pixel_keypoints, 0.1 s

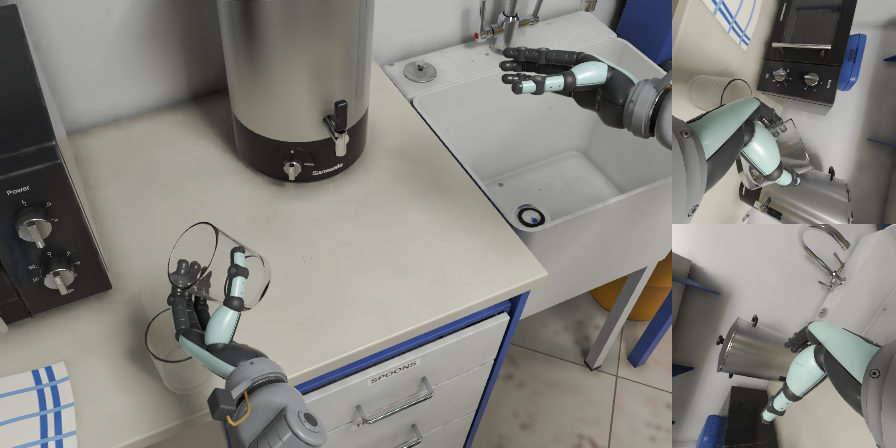R 213 -179 817, -99 -7 10, 12 -49 86, 96, tips 15 -12 123, 21 106 124, 4 106 125, -13 107 122. L -143 47 782, -3 -96 29, 76 -21 -61, 69, tips 13 -3 124, 21 -87 126, 4 -86 125, -13 -86 122. Camera 822, 1 -65 -76

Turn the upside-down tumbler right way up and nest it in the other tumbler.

R783279500684295500674251500 L336730469381565506327575476t504465496i499520498m500511498r500506500
